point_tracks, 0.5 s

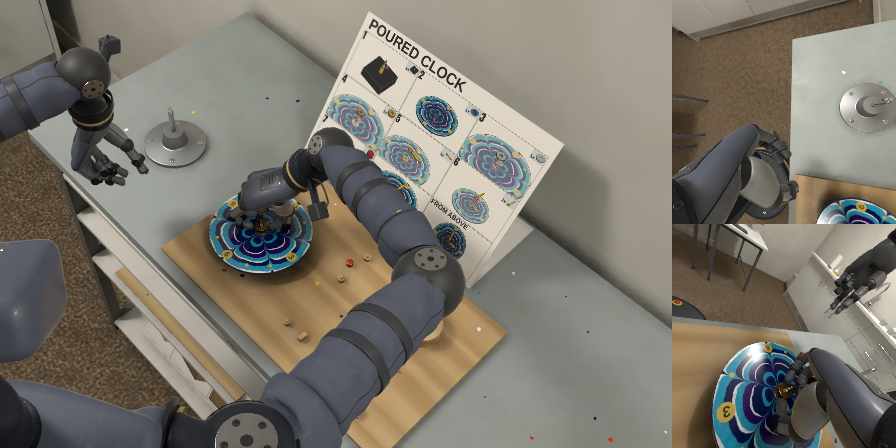R -130 8 1320, -10 59 80, -100 -4 -9, 14, tips 17 27 106, 17 68 108, 6 44 74, -10 40 66, -21 39 60. L -337 -86 1239, 52 57 64, 85 -22 -48, 32, tips 15 -23 124, 24 -70 125, 6 -70 125, -10 -41 66, -22 -39 60. Base. Camera 1112, 6 -59 -80
0: (261.7, 184.3, 1.224)
1: (270.2, 228.1, 1.321)
2: (250.6, 227.3, 1.318)
3: (0.017, 0.027, 0.106)
4: (0.017, 0.068, 0.108)
5: (0.006, 0.044, 0.074)
6: (-0.010, 0.040, 0.066)
7: (-0.021, 0.039, 0.060)
10: (74.8, 122.2, 1.162)
11: (140.4, 166.1, 1.226)
12: (117.5, 174.4, 1.252)
13: (0.015, -0.023, 0.124)
14: (0.024, -0.070, 0.125)
15: (0.006, -0.070, 0.125)
16: (-0.010, -0.041, 0.066)
17: (-0.022, -0.039, 0.060)
base: (0.000, 0.000, 0.000)

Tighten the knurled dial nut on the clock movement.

0: (258.6, 183.2, 1.224)
1: (263.9, 221.4, 1.328)
2: (253.7, 234.9, 1.309)
5: (0.006, 0.043, 0.074)
10: (74.5, 122.0, 1.163)
11: (140.2, 165.9, 1.226)
12: (117.4, 174.2, 1.252)
13: (0.014, -0.023, 0.124)
16: (-0.010, -0.041, 0.065)
17: (-0.021, -0.039, 0.059)
